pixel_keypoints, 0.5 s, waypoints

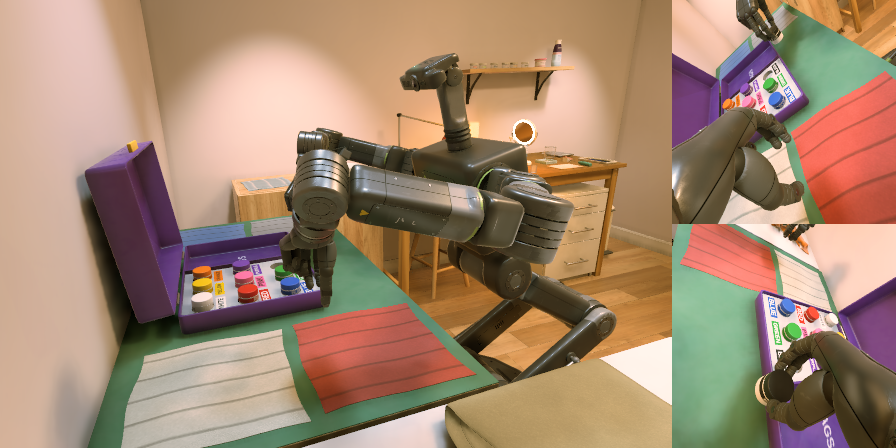R -70 0 1057, 5 95 32, -25 32 -91, 34, tips 15 21 124, 24 70 125, 7 71 125, -10 43 56, -22 42 51. L -27 107 657, 5 95 31, 31 28 -91, 51, tips 15 -14 124, 24 -79 125, 6 -79 125, -10 -40 66, -21 -39 59. Base. Camera 440, -4 -95 -31

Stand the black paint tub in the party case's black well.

R437446430446514426438522437t502517496i499492498m500491497r500500500l500500500 L478492499490610496477581503t500500500l500500500 B500500500
